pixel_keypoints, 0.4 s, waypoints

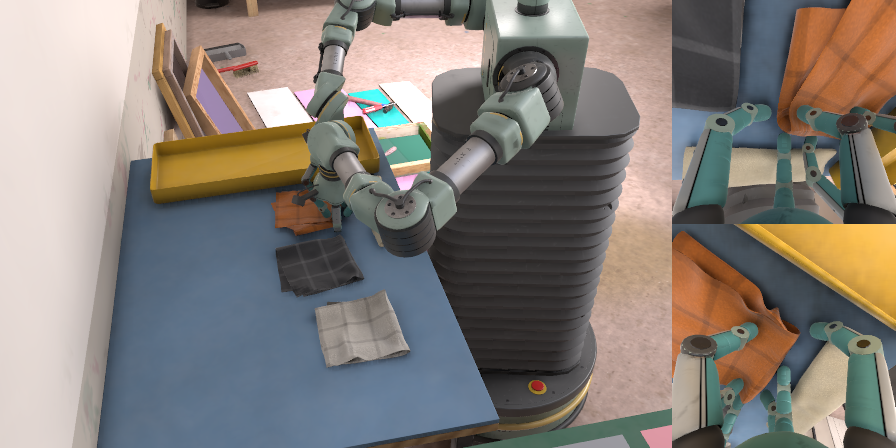R -6 -73 1613, 5 78 62, 99 -13 8, 68, tips 0 -42 146, 36 21 146, -36 21 147. L 3 -16 1531, 5 62 78, -88 -34 33, 35, tips 0 26 146, 22 -13 147, -22 -13 147. Base. Camera 961, -5 -78 -62

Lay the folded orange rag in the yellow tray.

R494390500477457500517449501t500500500i499500500m501500500 L498433502492482500508491503t500493501i492505500m508504500 B500500500
